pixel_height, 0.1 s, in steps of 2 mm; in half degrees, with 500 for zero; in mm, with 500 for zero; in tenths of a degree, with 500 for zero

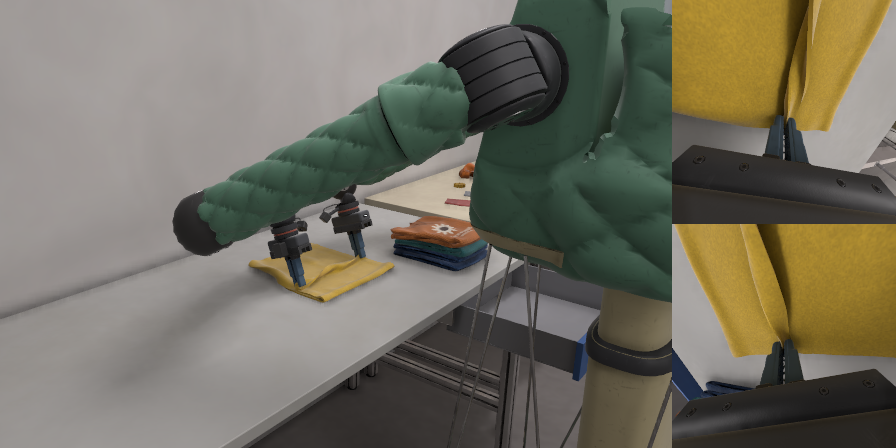R 72 646 1721, 26 94 -22, -72 34 60, 4. L -93 646 1516, 27 94 -22, 72 -34 -60, 4. Base. Camera 1473, 0 31 95, 100 0 0

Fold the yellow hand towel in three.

R357253413500501500499 L298281413499499501499 B500500500
